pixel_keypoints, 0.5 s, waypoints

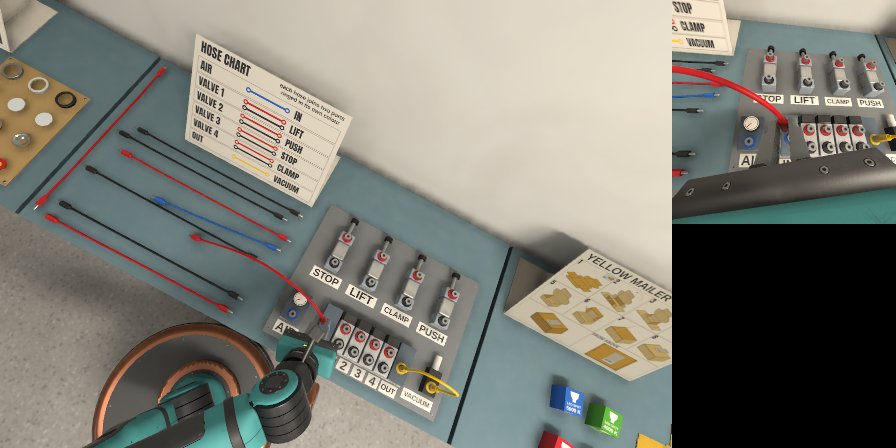R -32 218 764, 25 -32 91, 95 24 -18, 14. Base. Camera 961, 17 -30 -94

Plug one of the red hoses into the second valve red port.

R514744540518673523527678531 B500500500
